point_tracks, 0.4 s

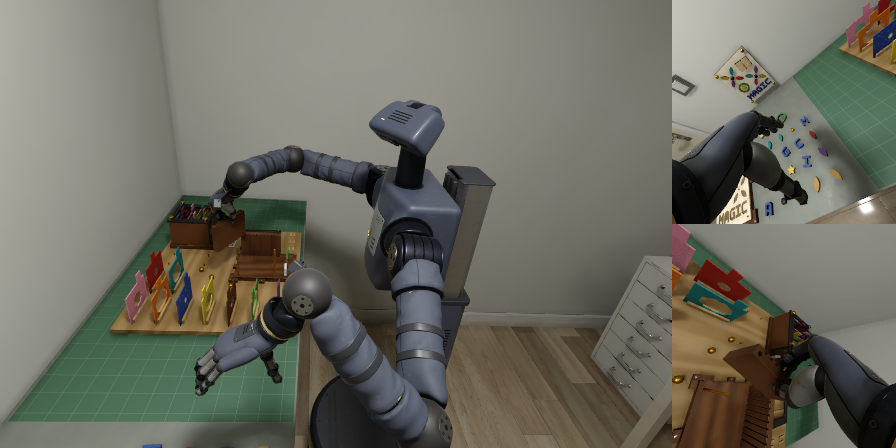R -346 -14 1193, 10 69 72, -92 -21 33, 12, tips 15 32 124, 23 60 125, 6 59 125, -10 43 56, -22 42 51. L -161 261 637, -7 88 46, 100 4 7, 96, tips 15 12 123, 21 -106 124, 4 -106 125, -13 -107 122, -28 -104 102. Base. Camera 784, 7 -88 -46
0: (214.7, 190.5, 1.107)
1: (231.3, 219.6, 1.188)
2: (223.0, 217.5, 1.198)
3: (0.015, 0.032, 0.124)
4: (0.023, 0.060, 0.125)
5: (0.006, 0.059, 0.125)
6: (-0.010, 0.043, 0.056)
7: (-0.022, 0.042, 0.051)
10: (237.8, 322.5, 0.581)
11: (275.3, 376.2, 0.641)
12: (206.5, 375.3, 0.633)
13: (0.015, 0.012, 0.123)
14: (0.021, -0.106, 0.124)
15: (0.004, -0.106, 0.125)
16: (-0.013, -0.107, 0.122)
17: (-0.028, -0.104, 0.102)
base: (0.000, 0.000, 0.000)

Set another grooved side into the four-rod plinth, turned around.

0: (221.9, 186.0, 1.098)
1: (239.2, 218.0, 1.166)
2: (236.4, 215.7, 1.180)
3: (0.016, 0.056, 0.115)
4: (0.022, 0.049, 0.121)
5: (0.005, 0.044, 0.118)
6: (-0.011, 0.042, 0.056)
10: (237.9, 322.7, 0.581)
11: (275.4, 376.4, 0.641)
12: (206.6, 375.4, 0.633)
